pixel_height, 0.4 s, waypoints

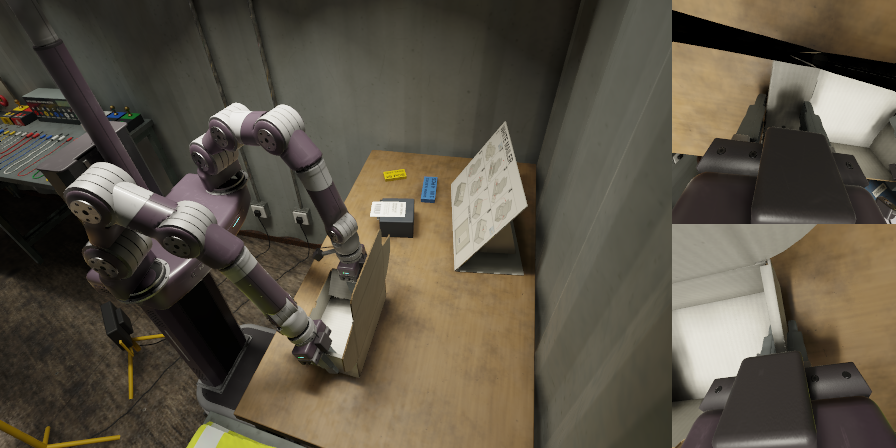R -123 902 464, 42 89 -18, -36 -2 -93, 13. L -44 866 678, 12 99 -4, -34 0 -94, 50. Base. Camera 928, -9 67 73, 99 13 0

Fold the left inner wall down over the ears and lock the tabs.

R333365019498500498494 L362287044491500476483 B500500500
